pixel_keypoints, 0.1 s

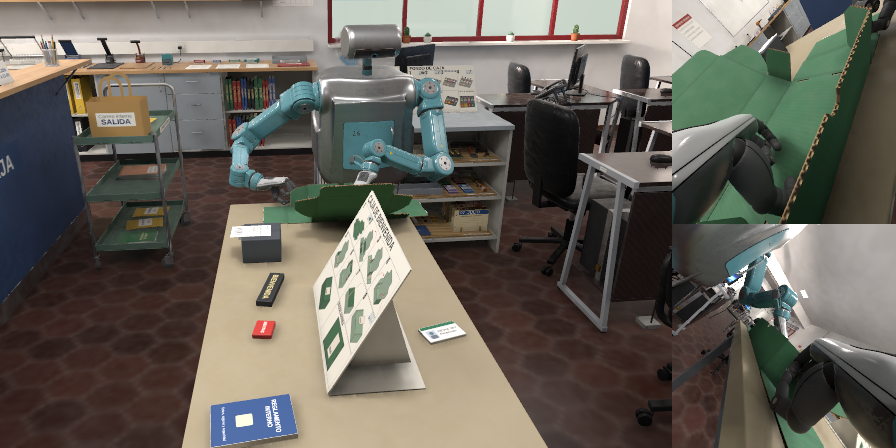R -153 -76 1977, 58 81 4, 77 -53 -37, 0, tips 20 40 104, 20 51 106, 7 45 62. L 82 -51 1961, 0 92 39, 39 -36 85, 28, tips 16 -17 106, 16 -77 108, 6 -43 74. Base. Camera 715, 0 -92 -39

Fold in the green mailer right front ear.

R441425479460468486464463487t500507495i503493495m500501498 L522434501525477504519486500t500500500i499490504m500500500
